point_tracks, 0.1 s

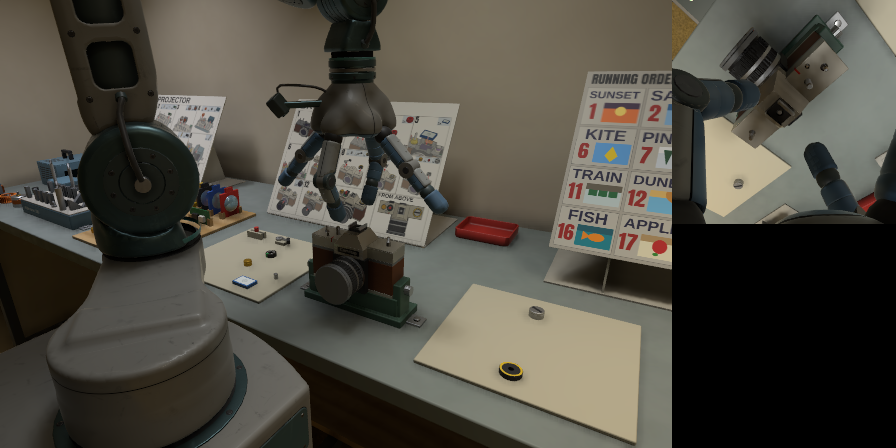R 25 -32 605, 3 93 35, 57 -31 76, 57, tips 0 -38 157, 125 0 138, 0 38 157, -124 0 138. Base. Camera 350, -3 -94 -35
0: (351.9, 112.2, 0.563)
1: (337.3, 207.9, 0.576)
2: (367.1, 193.2, 0.635)
3: (0.000, -0.038, 0.157)
4: (0.125, 0.000, 0.138)
5: (0.000, 0.038, 0.157)
6: (-0.124, 0.000, 0.138)
base: (0.000, 0.000, 0.000)

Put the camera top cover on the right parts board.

0: (353.3, 114.4, 0.561)
1: (338.7, 210.5, 0.573)
2: (368.8, 195.5, 0.633)
4: (0.124, 0.000, 0.137)
5: (0.000, 0.038, 0.158)
6: (-0.125, 0.000, 0.138)
